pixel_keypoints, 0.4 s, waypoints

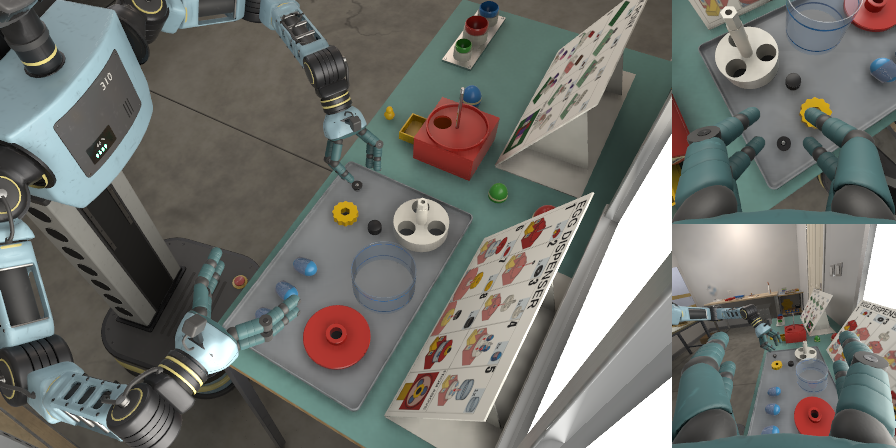R -117 86 830, 53 -69 49, 85 48 -24, 112, tips 19 -66 131, 19 66 131, -19 66 131, -19 -66 131. L 48 -114 1235, 32 87 37, -90 41 -18, 46, tips 19 29 131, 19 -33 131, -19 -30 131, -19 30 131. Base. Camera 1061, -7 -55 -83

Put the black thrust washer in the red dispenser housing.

R362692500 L494342518512426505532406508t500496499i500507500m500505499r500495499 B500500500
